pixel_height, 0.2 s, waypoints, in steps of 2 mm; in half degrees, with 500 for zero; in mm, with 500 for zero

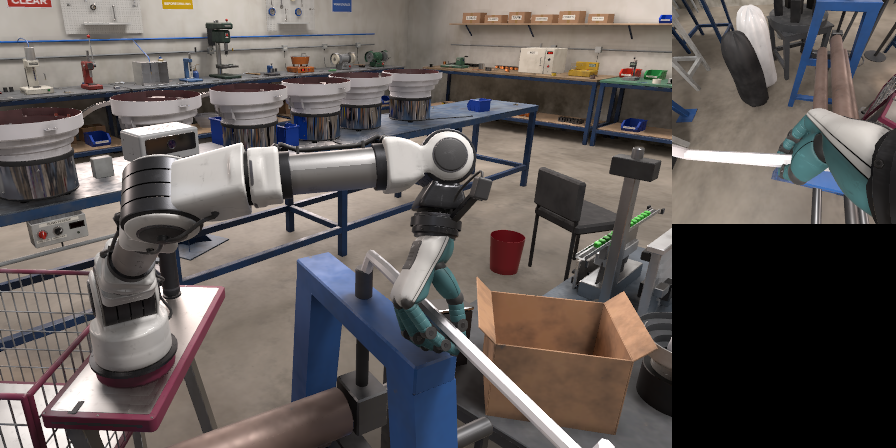R 147 378 551, 49 82 -30, -85 37 -36, 0, tips 8 36 124, 21 52 125, 4 49 123, -13 60 121. Camera 1541, 0 36 93, 100 0 0

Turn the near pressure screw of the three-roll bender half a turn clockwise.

R448340584500500500501t500499500i500502500m500503500r500501501
